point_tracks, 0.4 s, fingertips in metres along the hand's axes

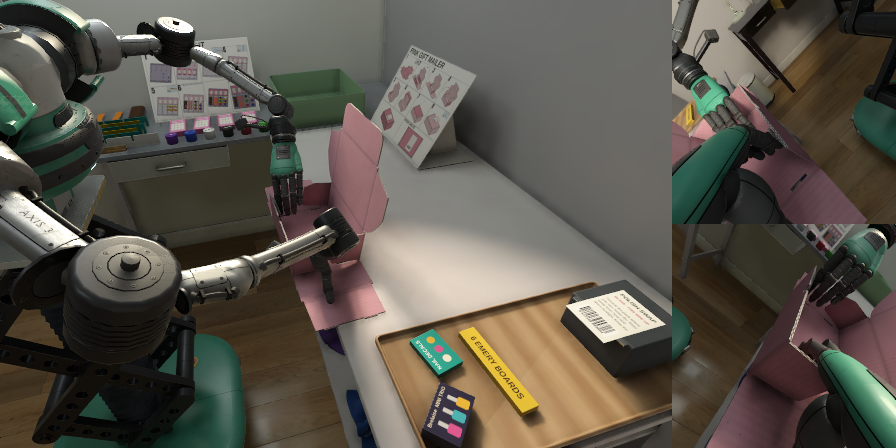R -34 109 821, 5 79 61, -28 -58 77, 96, tips 15 -37 105, 22 130 107, 4 130 108, -12 131 105, -31 125 83. L -134 -66 983, 4 81 59, -8 -58 81, 96, tips 15 12 123, 21 -106 124, 4 -106 125, -12 -107 122, -28 -104 102. Base. Camera 1346, -3 -81 -59
0: (314.5, 230.6, 0.747)
1: (326.4, 294.1, 0.776)
2: (312.7, 256.8, 0.865)
3 thumb: (0.015, -0.037, 0.105)
4 index: (0.022, 0.130, 0.107)
5 middle: (0.004, 0.130, 0.108)
6 ring: (-0.012, 0.131, 0.105)
7 little: (-0.031, 0.125, 0.083)
10: (276.4, 153.9, 0.913)
11: (283.2, 185.6, 1.030)
12: (281.8, 209.6, 0.936)
13 thumb: (0.015, 0.012, 0.123)
14 index: (0.021, -0.106, 0.124)
15 middle: (0.004, -0.106, 0.125)
16 ring: (-0.012, -0.107, 0.122)
17 little: (-0.028, -0.104, 0.102)
base: (0.000, 0.000, 0.000)

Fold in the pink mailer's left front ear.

0: (315.0, 238.6, 0.757)
1: (325.7, 301.7, 0.783)
2: (312.1, 264.8, 0.874)
3 thumb: (0.015, -0.029, 0.111)
4 index: (0.021, 0.130, 0.107)
5 middle: (0.003, 0.123, 0.113)
6 ring: (-0.012, 0.130, 0.104)
10: (284.3, 136.9, 0.901)
11: (288.7, 170.8, 1.018)
12: (290.4, 193.7, 0.925)
13 thumb: (0.015, 0.012, 0.124)
14 index: (0.022, -0.110, 0.122)
15 middle: (0.004, -0.107, 0.125)
